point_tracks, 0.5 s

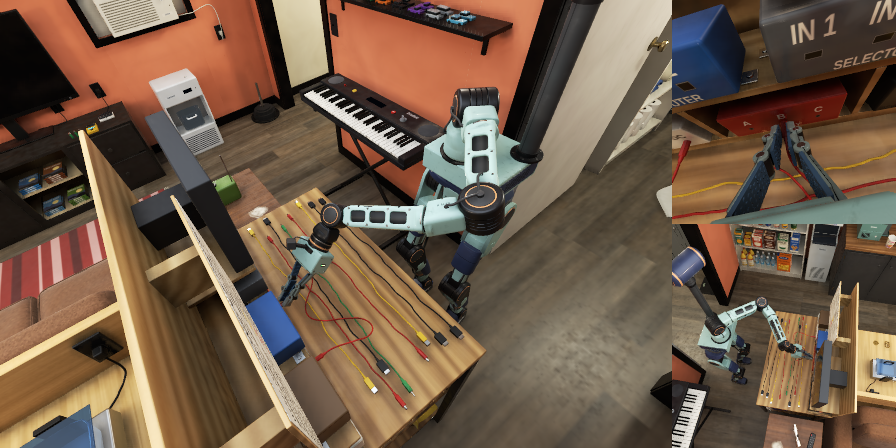R -141 210 929, -51 83 24, -62 -54 57, 11. Base. Camera 889, -11 -66 -74
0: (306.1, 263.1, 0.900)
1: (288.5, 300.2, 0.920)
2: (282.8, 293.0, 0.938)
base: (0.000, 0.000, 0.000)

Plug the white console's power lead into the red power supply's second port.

0: (306.6, 263.0, 0.900)
1: (290.4, 301.7, 0.916)
2: (282.3, 291.8, 0.940)
